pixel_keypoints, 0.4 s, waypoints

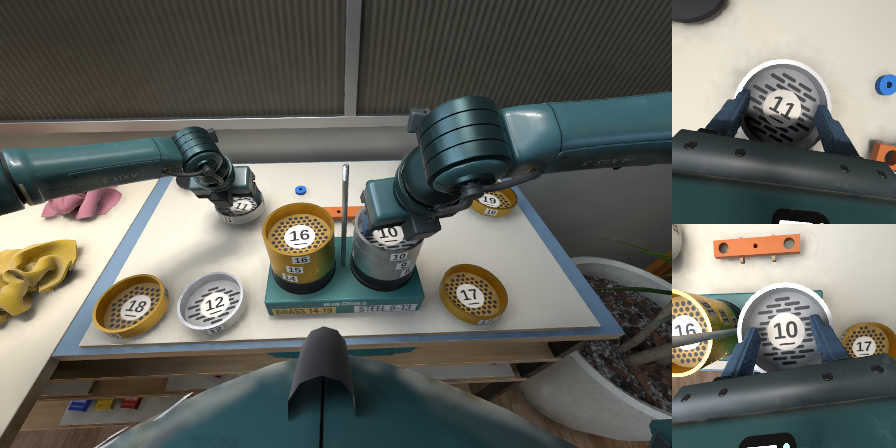R 81 0 429, -10 30 95, 97 -17 15, 60. L -221 -53 652, -1 29 96, 100 -3 2, 78. Base. Head -2 47. Camera 480, 0 -68 -73

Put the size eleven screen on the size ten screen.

R594424436532489452584475455 L383408446427448456380450455 B500500500 E500500
